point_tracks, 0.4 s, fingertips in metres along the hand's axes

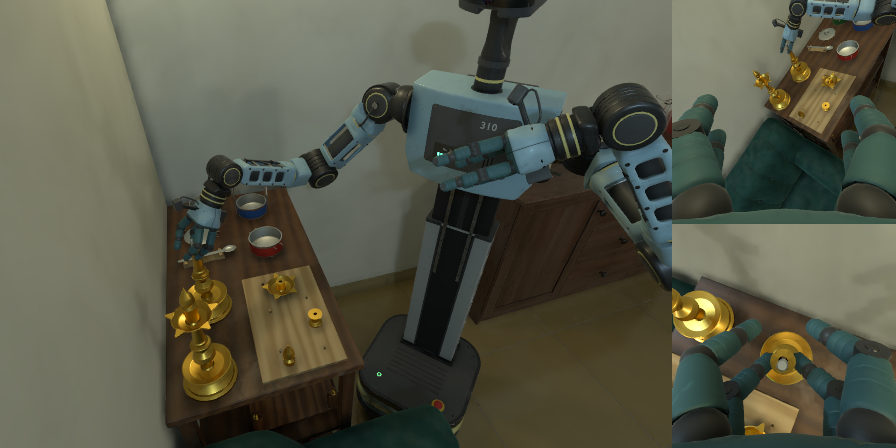R -368 67 968, -45 88 16, -66 -44 60, 38, tips 19 -27 131, 19 27 131, -19 14 132, -19 -15 132. L 189 -81 604, -82 25 52, 51 -11 85, 112, tips 19 66 131, 19 -66 131, -19 -66 131, -19 66 131. Base. Camera 867, 2 -80 -60
0: (207.3, 207.4, 0.950)
1: (193.6, 255.6, 0.951)
2: (183.5, 244.3, 0.986)
3 thumb: (0.019, -0.027, 0.131)
4 index: (0.019, 0.027, 0.131)
5 middle: (-0.019, 0.014, 0.132)
6 ring: (-0.019, -0.015, 0.132)
10: (539.3, 144.2, 0.542)
11: (464.9, 171.7, 0.660)
12: (444.6, 171.4, 0.548)
13 thumb: (0.019, 0.066, 0.131)
14 index: (0.019, -0.066, 0.131)
15 middle: (-0.019, -0.066, 0.131)
16 ring: (-0.019, 0.066, 0.131)
base: (0.000, 0.000, 0.000)

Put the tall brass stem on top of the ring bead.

0: (208.0, 209.6, 0.954)
1: (194.4, 257.6, 0.955)
2: (184.3, 246.3, 0.990)
3 thumb: (0.019, -0.027, 0.132)
4 index: (0.019, 0.027, 0.132)
5 middle: (-0.019, 0.003, 0.129)
6 ring: (-0.019, -0.005, 0.130)
10: (539.6, 144.1, 0.542)
11: (465.1, 171.7, 0.660)
12: (444.9, 171.2, 0.548)
